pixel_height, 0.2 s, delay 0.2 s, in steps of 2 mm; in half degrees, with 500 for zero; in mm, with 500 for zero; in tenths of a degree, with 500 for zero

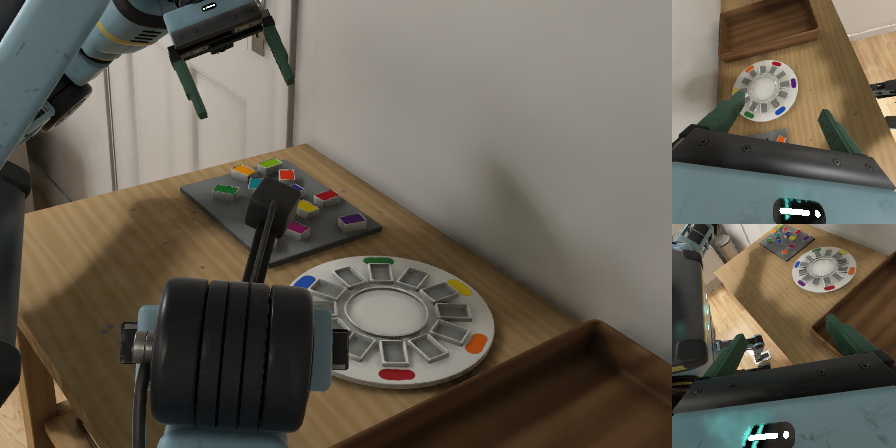R -47 386 490, -7 60 80, 100 2 7, 110. L -88 396 995, 44 65 -62, -90 32 -30, 103. Base. Camera 1474, 3 50 86, 100 -6 0

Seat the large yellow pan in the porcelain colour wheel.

R236342544 L267118510507481515468 B500500500
